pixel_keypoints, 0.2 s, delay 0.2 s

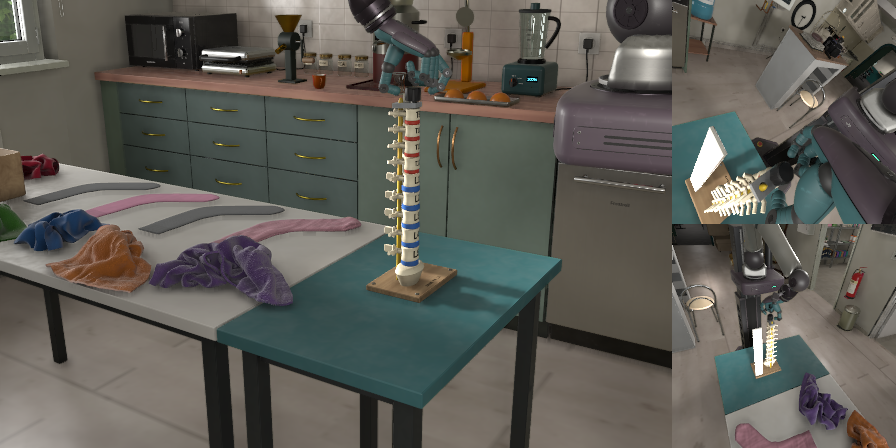R 133 -216 1297, 2 95 32, 100 1 -9, 29, tips 16 16 107, 16 77 107, 7 44 74, -10 40 65, -22 40 58. Base. Camera 561, -1 -95 -32

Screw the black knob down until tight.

R577178490560288491593288490t500500500i500501500m500500500r500500501l500500501 B500500500
